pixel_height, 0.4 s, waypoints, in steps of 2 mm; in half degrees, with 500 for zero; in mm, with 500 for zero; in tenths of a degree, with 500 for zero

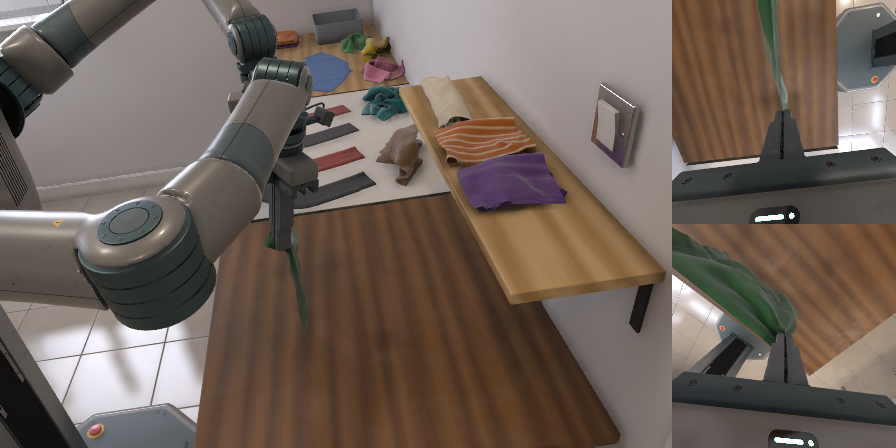R -147 511 717, -17 99 -1, 59 10 -80, 2. L -171 511 947, 1 100 -6, -99 1 -10, 2. Base. Camera 1528, -6 56 82, 99 11 0

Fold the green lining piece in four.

R249237514494510518498 L251172514500501500498 B500500500
